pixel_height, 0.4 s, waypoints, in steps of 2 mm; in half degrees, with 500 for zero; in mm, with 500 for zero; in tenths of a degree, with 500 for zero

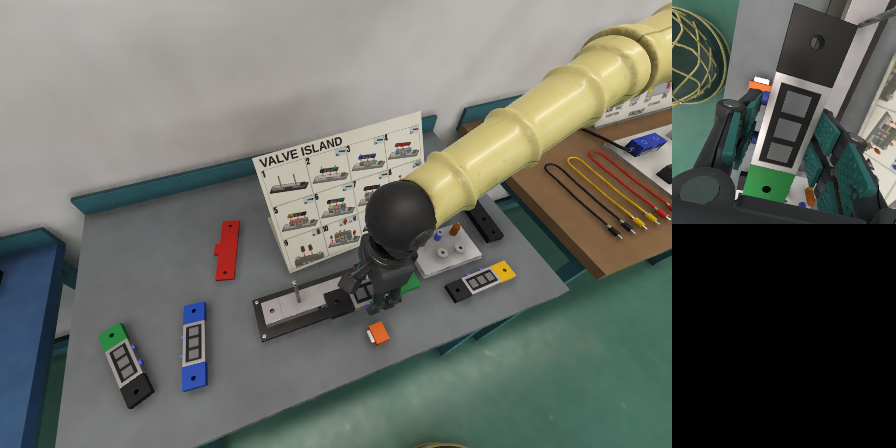R 80 529 225, -2 100 0, -35 -1 94, 51. Base. Camera 1544, 1 82 58, 100 -2 0

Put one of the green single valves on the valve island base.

R328263506500500500490 B500500500
